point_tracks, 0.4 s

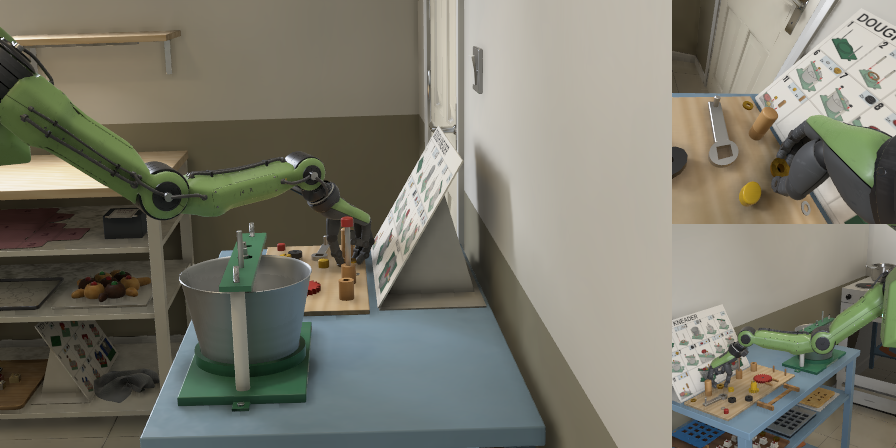R 26 69 1987, 4 97 24, 85 -16 51, 23, tips 15 29 124, 24 68 125, 7 66 125, -10 40 60. Base. Camera 571, -3 -97 -24
0: (345.7, 199.0, 1.958)
1: (338.6, 259.0, 1.976)
2: (356.7, 255.2, 1.998)
3: (0.015, 0.029, 0.124)
4: (0.024, 0.068, 0.125)
5: (0.007, 0.066, 0.125)
6: (-0.010, 0.040, 0.060)
base: (0.000, 0.000, 0.000)

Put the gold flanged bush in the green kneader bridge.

0: (337.8, 177.6, 1.940)
1: (333.9, 237.8, 1.961)
2: (345.9, 235.4, 1.976)
3: (0.016, 0.039, 0.122)
4: (0.023, 0.063, 0.124)
5: (0.006, 0.061, 0.124)
6: (-0.010, 0.041, 0.057)
